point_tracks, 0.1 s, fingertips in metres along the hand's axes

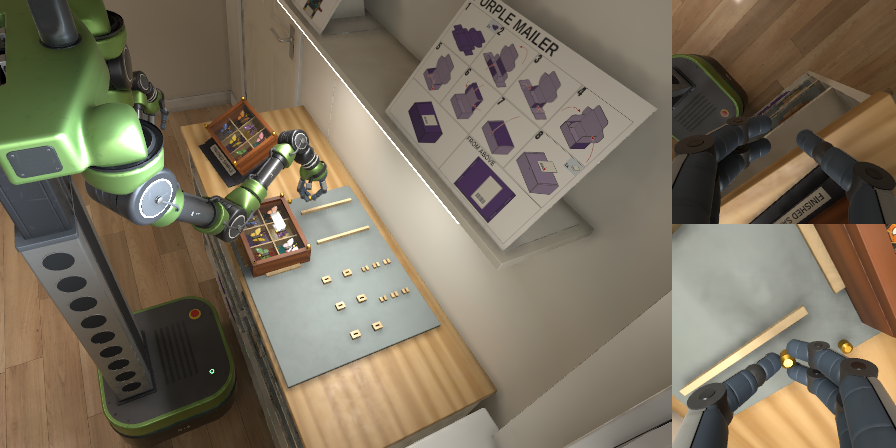R -86 -96 1554, -11 66 75, -99 -13 -3, 4, tips 0 -11 146, 12 11 147, -12 9 147. L -646 -348 1646, -11 66 75, 33 -68 65, 22, tips 0 20 145, 12 -19 146, -12 -19 147. Base. Camera 1982, 11 -65 -75
0: (312.6, 169.1, 1.464)
1: (313.5, 195.5, 1.554)
2: (306.7, 194.6, 1.554)
3 thumb: (0.000, -0.011, 0.146)
4 index: (0.012, 0.011, 0.147)
5 middle: (-0.012, 0.009, 0.147)
10: (151.9, 99.6, 1.556)
11: (161.6, 124.7, 1.659)
12: (154.9, 131.0, 1.632)
13 thumb: (0.000, 0.020, 0.145)
14 index: (0.012, -0.019, 0.146)
15 middle: (-0.012, -0.019, 0.147)
base: (0.000, 0.000, 0.000)

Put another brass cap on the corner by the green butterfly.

0: (304.1, 172.8, 1.408)
1: (305.0, 200.0, 1.498)
2: (298.9, 199.0, 1.498)
3 thumb: (0.000, -0.006, 0.145)
4 index: (0.012, 0.008, 0.146)
5 middle: (-0.012, 0.006, 0.146)
10: (151.8, 99.6, 1.556)
11: (161.5, 124.8, 1.659)
12: (154.8, 131.0, 1.632)
13 thumb: (0.000, 0.019, 0.146)
15 middle: (-0.012, -0.018, 0.146)
